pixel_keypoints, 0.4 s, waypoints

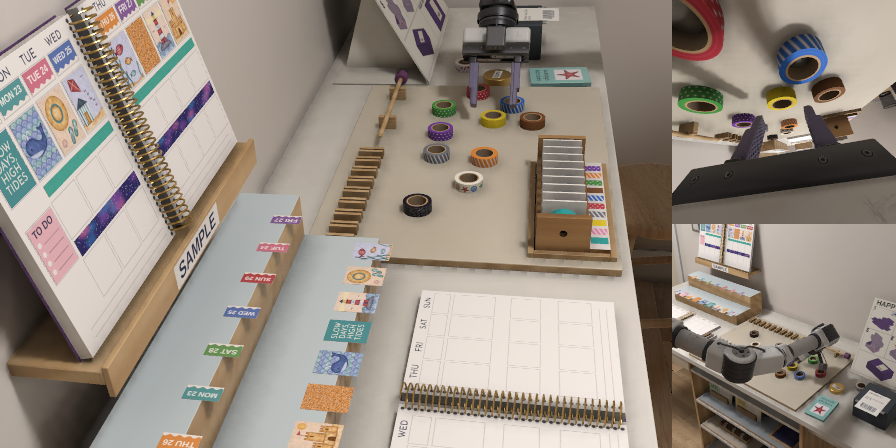R 266 -210 1402, -8 98 -16, 97 5 -22, 54. Camera 647, -8 -84 -53

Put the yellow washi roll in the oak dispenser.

R659235510633334510677335510
